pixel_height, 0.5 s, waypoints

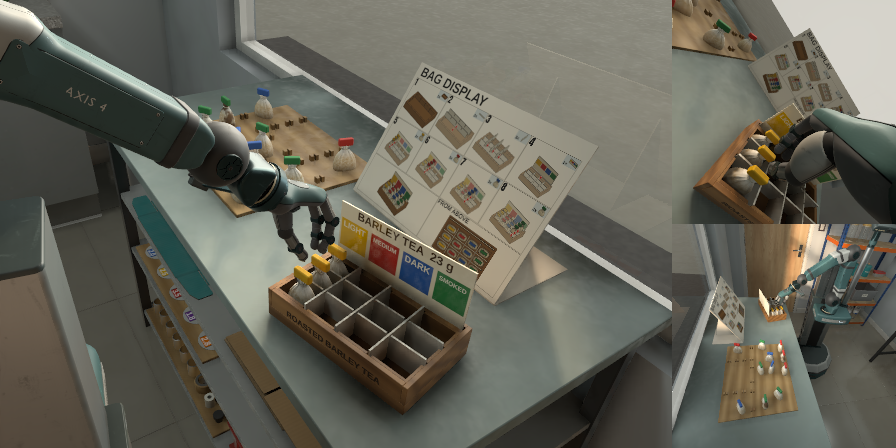R -15 510 666, 20 98 -5, 70 -10 71, 14, tips 15 33 124, 21 62 125, 5 62 125. Base. Camera 642, 3 57 82, 100 -5 0

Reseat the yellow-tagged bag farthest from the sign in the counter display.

R301246141497497499501t500499500i500500501m500500500 B500500500
